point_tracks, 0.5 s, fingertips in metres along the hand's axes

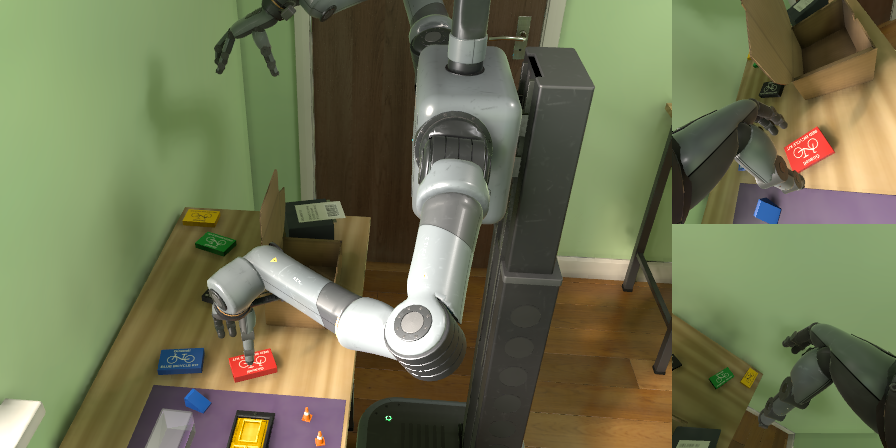R -192 -338 1474, -5 82 58, -99 -10 5, 96, tips 17 -13 122, 29 106 123, 6 107 125, -18 107 121. L -176 225 1292, 6 88 47, 35 42 -84, 76, tips 17 -1 123, 28 -93 125, 6 -93 124, -17 -93 121. Base. Camera 995, 0 -82 -57
0: (244.9, 12.5, 1.405)
1: (272.9, 69.6, 1.471)
2: (220.2, 65.1, 1.478)
3 thumb: (0.017, -0.013, 0.122)
4 index: (0.029, 0.106, 0.123)
5 middle: (0.006, 0.107, 0.125)
6 ring: (-0.018, 0.107, 0.121)
10: (234.7, 288.7, 1.236)
11: (248.6, 356.2, 1.252)
12: (236.9, 327.4, 1.332)
13 thumb: (0.017, -0.001, 0.123)
14 index: (0.028, -0.093, 0.125)
15 middle: (0.006, -0.093, 0.124)
16 ring: (-0.017, -0.093, 0.121)
base: (0.000, 0.000, 0.000)

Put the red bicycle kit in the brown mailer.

0: (244.9, 12.5, 1.405)
1: (272.9, 69.7, 1.471)
2: (220.2, 65.1, 1.477)
4 index: (0.029, 0.106, 0.124)
10: (246.7, 296.1, 1.253)
11: (257.3, 360.0, 1.284)
12: (246.0, 326.6, 1.358)
13 thumb: (0.016, 0.000, 0.123)
14 index: (0.028, -0.092, 0.125)
